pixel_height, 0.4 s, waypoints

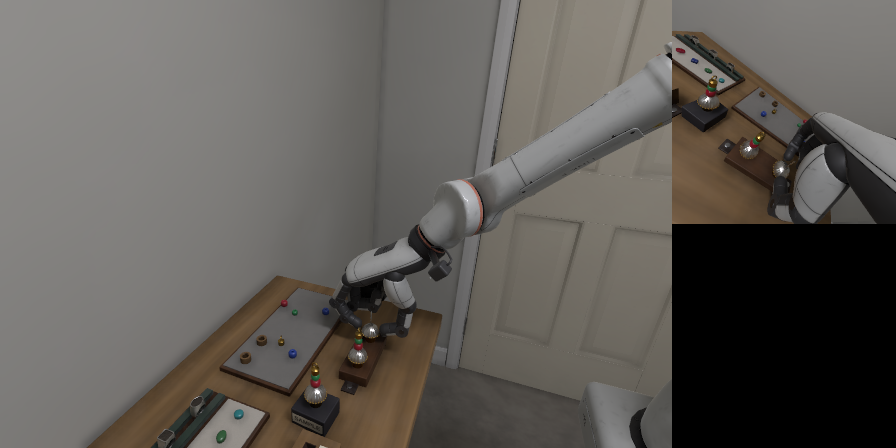R 68 460 582, 0 100 0, -92 0 39, 17, tips 24 39 155, 24 93 157, 9 62 96, -14 59 84, -32 58 76. Camera 497, 0 39 92, 100 -1 0

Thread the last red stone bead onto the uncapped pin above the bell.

R369329040500500500494t500506500i501495500m500500510r501498509l502497509
